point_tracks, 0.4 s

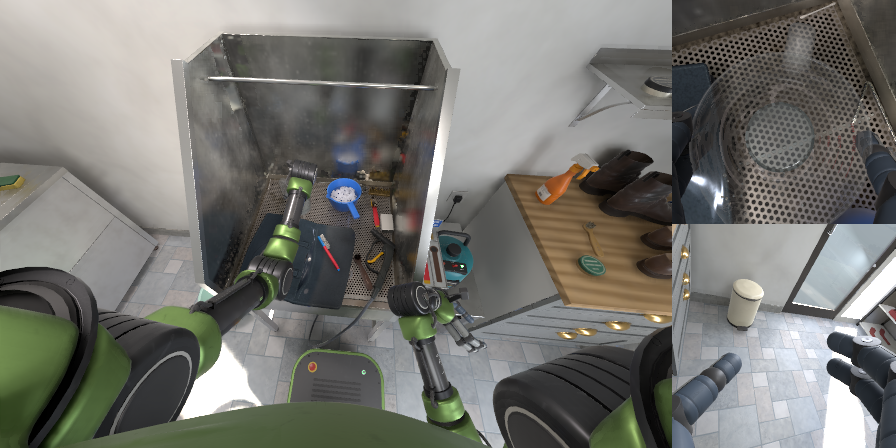R 364 286 597, 78 62 5, -28 42 -86, 67, tips 0 -43 146, 12 42 147, -12 42 146. L -164 -152 950, -43 29 85, 50 -71 49, 114, tips 0 67 147, 12 -65 147, -12 -63 147. Base. Head 5 55. Camera 1650, 0 -57 -82
0: (437.4, 303.0, 0.591)
1: (467.6, 317.3, 0.635)
2: (475.8, 344.8, 0.559)
3: (0.000, -0.043, 0.146)
4: (0.012, 0.042, 0.147)
5: (-0.012, 0.042, 0.146)
10: (305.3, 173.8, 0.848)
11: (305.2, 177.6, 0.983)
12: (286.8, 197.7, 0.917)
13: (0.000, 0.067, 0.147)
14: (0.012, -0.065, 0.147)
15: (-0.012, -0.063, 0.147)
base: (0.000, 0.000, 0.000)
head: (0.086, 0.960)

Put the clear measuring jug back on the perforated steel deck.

0: (437.4, 303.1, 0.591)
1: (467.6, 317.4, 0.635)
2: (475.8, 344.9, 0.559)
5: (-0.012, 0.041, 0.146)
10: (307.2, 173.1, 0.856)
11: (303.0, 178.7, 0.986)
12: (290.3, 197.8, 0.922)
13: (0.000, 0.038, 0.152)
14: (0.012, -0.034, 0.150)
15: (-0.012, -0.031, 0.149)
head: (0.084, 0.960)
